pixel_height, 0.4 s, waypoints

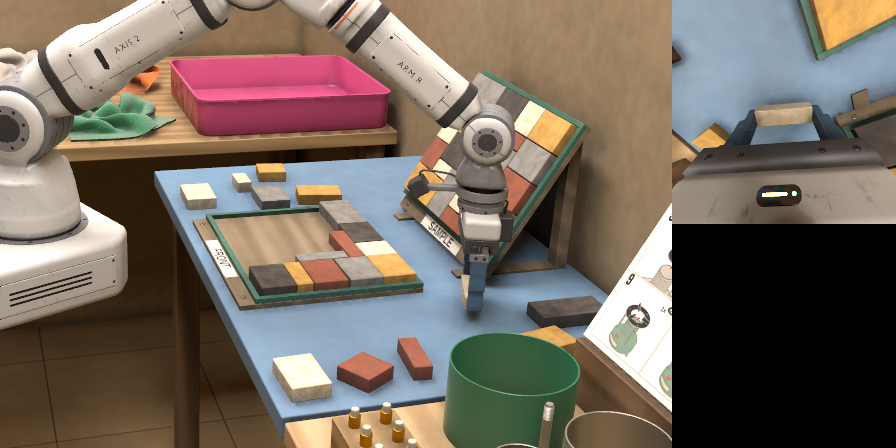R 222 625 1358, 0 100 0, 4 0 100, 76. Camera 661, 2 37 93, 100 -5 0

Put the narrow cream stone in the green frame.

R432246074500489500490
